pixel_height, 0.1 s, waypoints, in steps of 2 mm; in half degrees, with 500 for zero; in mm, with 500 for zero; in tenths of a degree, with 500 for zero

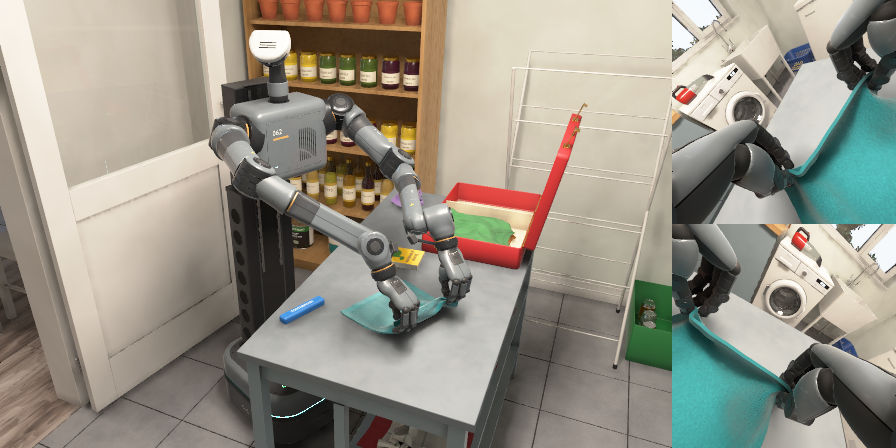R 153 883 1217, -9 99 7, 73 11 -67, 0, tips 17 45 121, 25 58 125, 6 57 124, -13 52 121. L 296 883 1332, -6 99 9, -49 -10 87, 0, tips 17 -40 124, 24 -56 125, 6 -51 125, -13 -47 121. Base. Camera 1748, -1 44 90, 100 2 0

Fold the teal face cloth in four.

R400322433500500500500t503520490i499483493m500492496r500501500 L448296433498500499500t504468484i498519492m500510495r500499500 B500500500
